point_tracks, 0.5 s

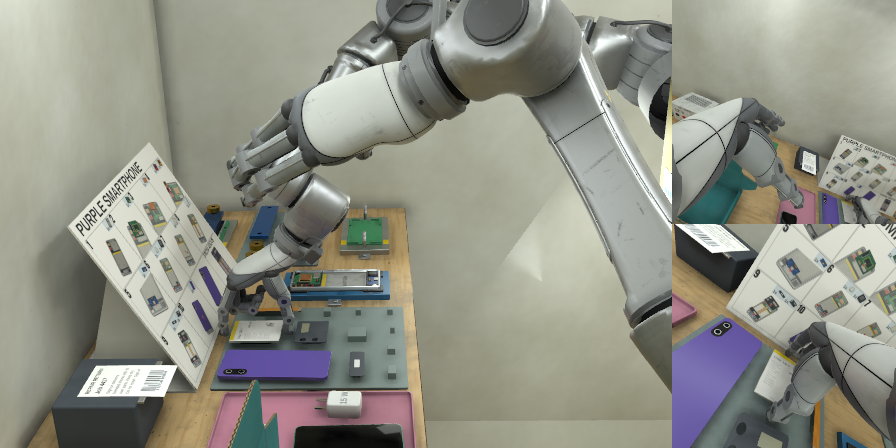R -129 168 1311, 2 93 37, -100 0 5, 59, tips 10 0 134, 16 102 135, 7 47 80, -11 44 71. L -30 -63 748, -31 33 89, 88 -24 40, 104, tips 9 10 133, 25 -112 135, 7 -113 135, -11 -113 131. Base. Camera 653, -4 -93 -36
0: (250.8, 259.4, 1.267)
1: (279.3, 327.4, 1.309)
2: (230.9, 327.2, 1.313)
3: (0.010, 0.000, 0.134)
4: (0.016, 0.102, 0.135)
5: (0.007, 0.047, 0.080)
6: (-0.011, 0.044, 0.071)
10: (343.8, 92.6, 0.641)
11: (361.0, 141.0, 0.773)
12: (240.0, 169.3, 0.723)
13: (0.009, 0.010, 0.133)
14: (0.025, -0.112, 0.135)
15: (0.007, -0.113, 0.135)
16: (-0.011, -0.113, 0.131)
base: (0.000, 0.000, 0.000)

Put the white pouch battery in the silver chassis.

0: (250.8, 259.4, 1.267)
1: (272.5, 327.4, 1.310)
2: (237.5, 327.2, 1.312)
3: (0.011, 0.016, 0.134)
4: (0.016, 0.086, 0.136)
5: (0.007, 0.047, 0.077)
6: (-0.011, 0.044, 0.068)
10: (343.7, 92.3, 0.641)
11: (361.0, 140.9, 0.773)
12: (240.0, 169.3, 0.723)
